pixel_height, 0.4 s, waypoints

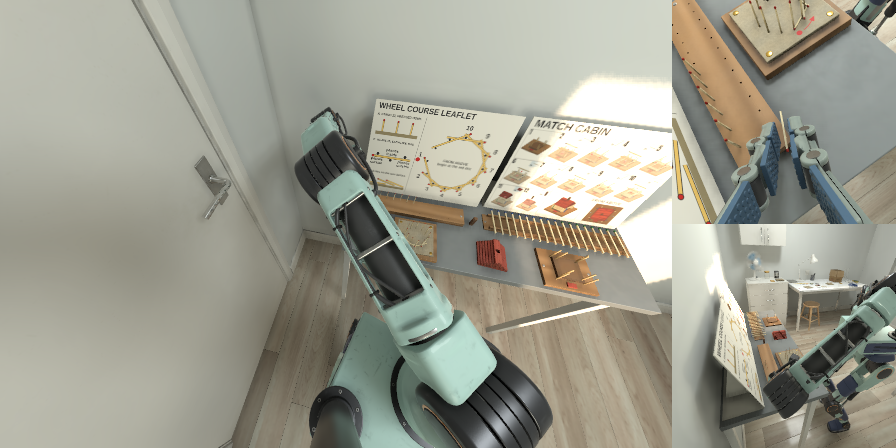R 118 598 489, 53 77 -36, -57 1 -82, 12. Camera 650, 0 84 54, 100 0 0

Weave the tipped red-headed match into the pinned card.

R370198053503503500540
